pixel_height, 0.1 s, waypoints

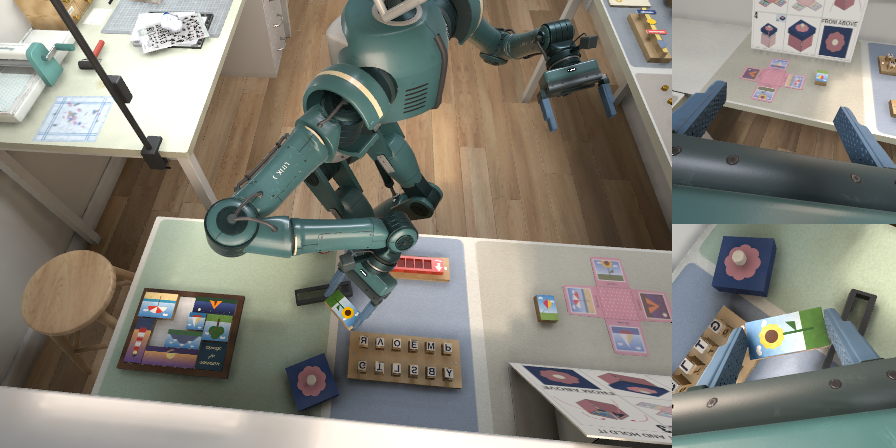R 0 808 273, -49 75 -44, -66 0 75, 78. L 529 652 645, 17 34 -92, -97 22 -10, 110. Base. Camera 907, -2 86 51, 100 2 0

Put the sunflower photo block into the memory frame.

R295305100500526501492 L580118254 B500500500
